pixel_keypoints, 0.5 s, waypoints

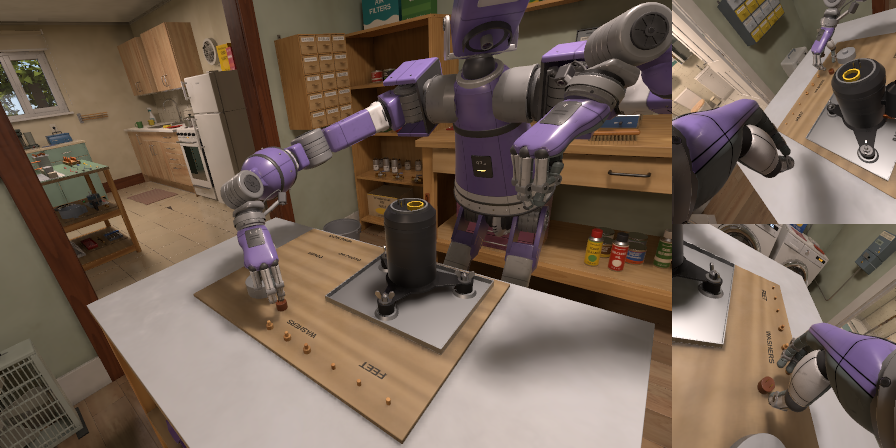R -130 138 712, 13 91 40, 31 35 -89, 37, tips 15 21 125, 24 73 126, 6 74 125, -10 40 66. L 293 -37 500, 13 91 40, 95 -23 22, 0, tips 15 -38 124, 16 -56 126, 6 -43 74, -10 -40 66. Base. Camera 454, -13 -91 -40

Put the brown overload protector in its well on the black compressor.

R432541522441602524446626517t500500500i500500500m500500500r500500500 L705336501t500500500i500500500m500500500r500500500 B500500500
